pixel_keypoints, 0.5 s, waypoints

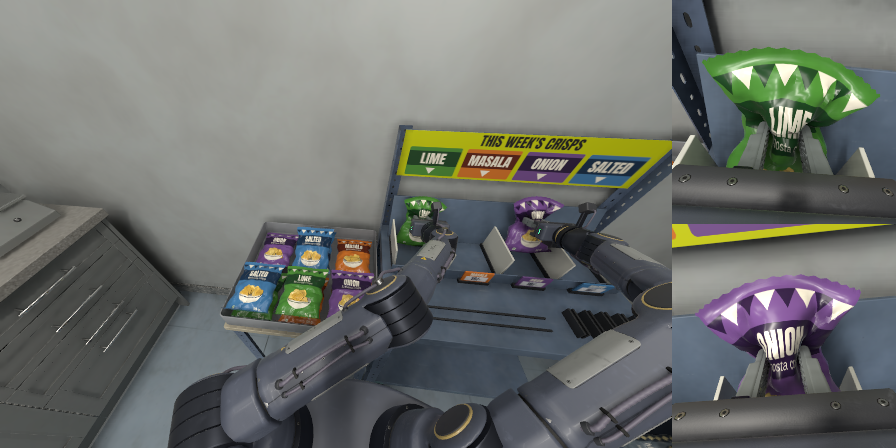R 659 -8 748, 10 -33 94, 99 8 -8, 32. L 311 -18 817, 10 -33 94, 99 7 -8, 32. Base. Camera 1542, 0 -71 -70

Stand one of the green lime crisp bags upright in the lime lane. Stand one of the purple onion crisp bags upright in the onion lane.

R709522576677502565689503566 L591512520588495518576493517
